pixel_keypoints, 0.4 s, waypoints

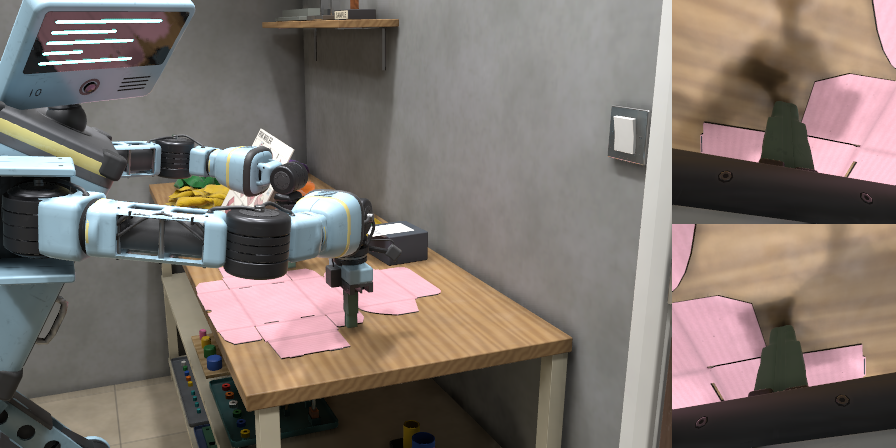R 29 185 1399, 2 96 26, 36 24 -90, 0. L -109 92 1756, 0 96 27, 35 25 -90, 0. Base. Camera 572, -2 -96 -27

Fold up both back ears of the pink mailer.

R510557511509640513514647509 L455491493457564493455561493 B500500500
